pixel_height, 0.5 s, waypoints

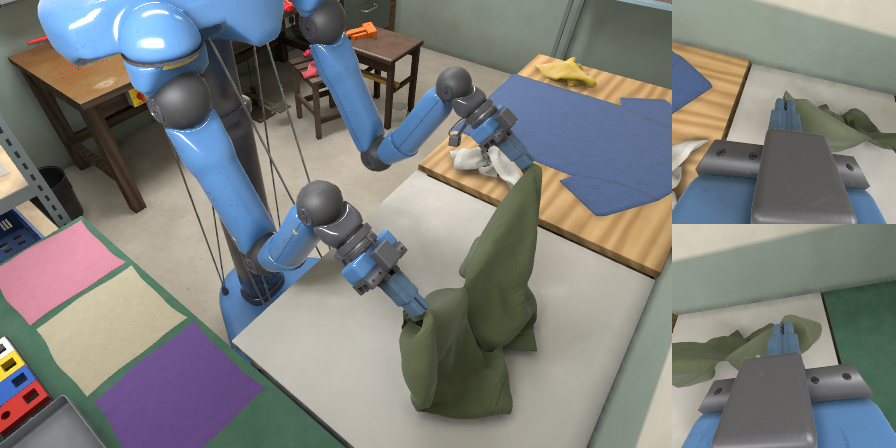R 108 593 385, 67 53 -52, -61 0 -79, 3. L 386 594 746, 67 53 -52, -61 0 -79, 2. Base. Camera 1047, -2 72 69, 100 3 0

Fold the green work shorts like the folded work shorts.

R418286504500500500503 L530140503500500500498 B500500500
